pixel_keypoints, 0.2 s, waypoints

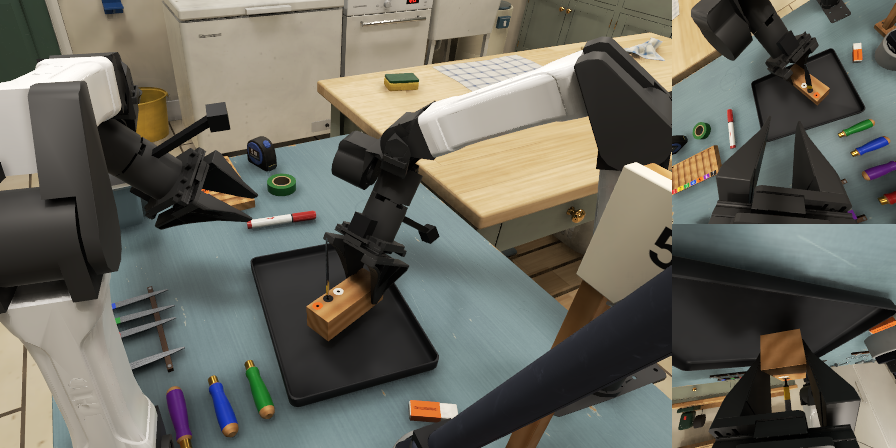R 45 101 738, -40 91 14, 72 40 -57, 44. L -117 -26 626, 65 45 60, -12 85 -51, 34. Camera 568, 3 -80 -60

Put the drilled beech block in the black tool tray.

R559491501514583497540609505 L330396500405496500414445500
